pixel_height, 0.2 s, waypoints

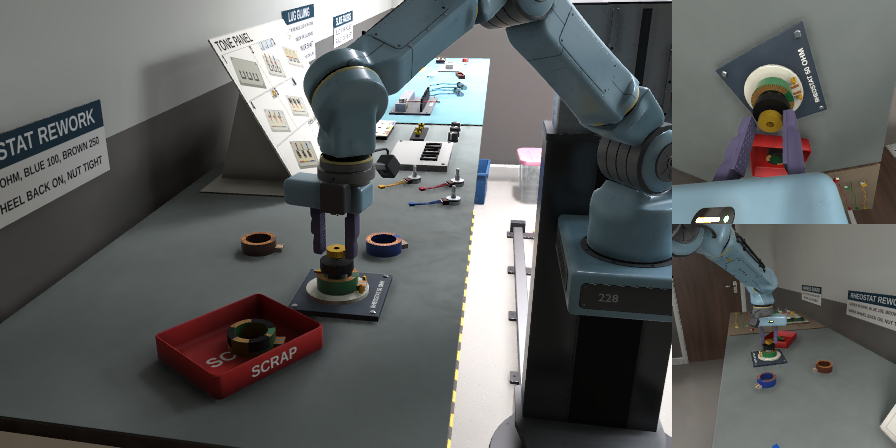R 7 335 801, -1 100 0, 91 0 -42, 32. Camera 405, -1 35 94, 100 2 0

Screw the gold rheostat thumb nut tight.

R347245070501446500500
